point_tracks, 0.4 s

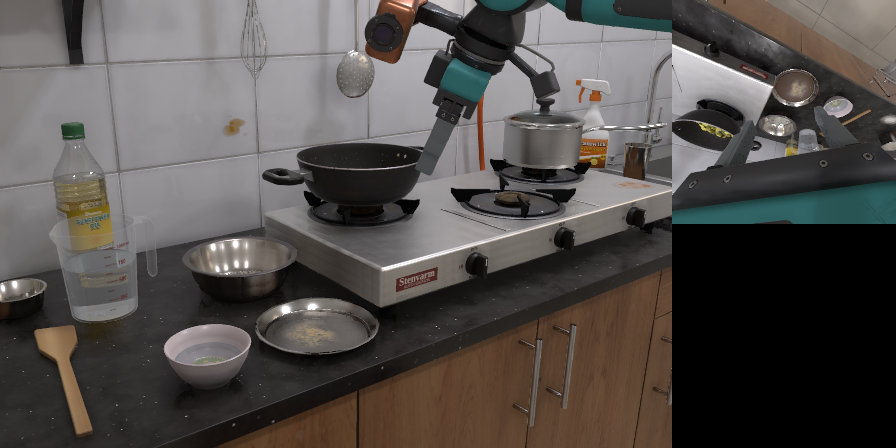R 123 -93 811, -31 78 55, -31 46 -83, 82. Camera 1300, 0 -95 -31
0: (474.2, 60.2, 0.745)
1: (440.6, 134.1, 0.853)
2: (425.2, 163.9, 0.768)

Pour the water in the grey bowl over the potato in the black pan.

0: (422.0, 125.9, 0.710)
1: (365.9, 187.9, 0.803)
2: (362.5, 221.7, 0.739)
